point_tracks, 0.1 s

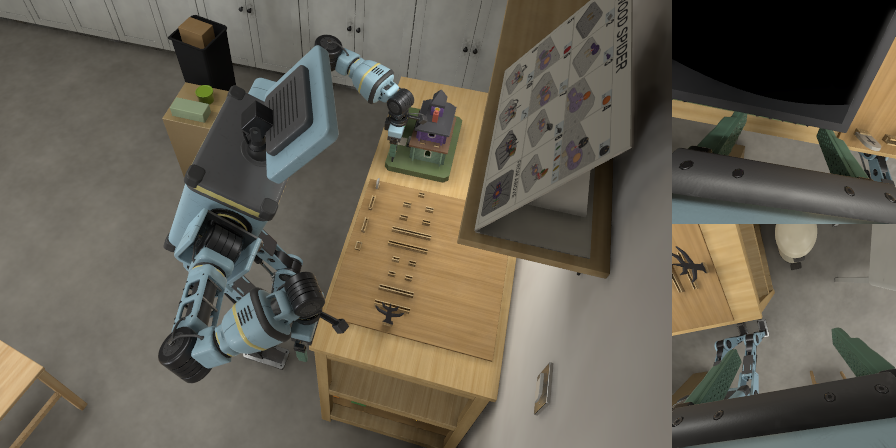R -61 259 1333, 2 55 83, -25 81 -53, 110. L 217 -291 2057, 1 56 83, -29 79 -54, 84. Base. Camera 1634, -1 -56 -83
0: (306.1, 311.1, 1.233)
1: (316.7, 308.3, 1.368)
2: (301.4, 358.4, 1.298)
10: (397.4, 119.9, 1.958)
11: (391.2, 153.8, 2.029)
12: (397.8, 133.3, 2.085)
base: (0.000, 0.000, 0.000)

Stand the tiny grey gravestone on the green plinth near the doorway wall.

0: (306.1, 311.2, 1.233)
1: (316.7, 308.3, 1.368)
2: (301.4, 358.4, 1.298)
10: (394.9, 116.0, 1.934)
11: (388.1, 150.2, 2.005)
12: (396.1, 129.8, 2.061)
